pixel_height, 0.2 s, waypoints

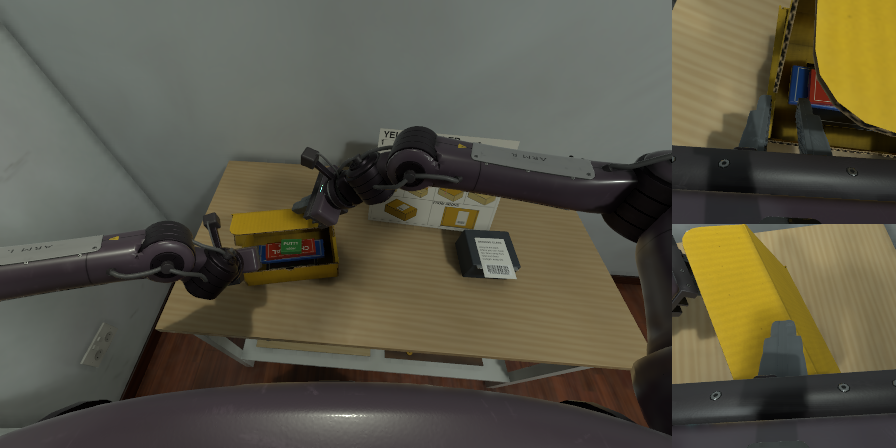R -79 467 375, -66 70 27, 25 -14 96, 0. L -220 581 322, -8 80 60, 99 -3 17, 22. Base. Head 0 54. Camera 699, 0 82 58, 100 0 0

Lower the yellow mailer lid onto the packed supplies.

R298209228500489500501 L233258122500506500500 B500500500 E500500
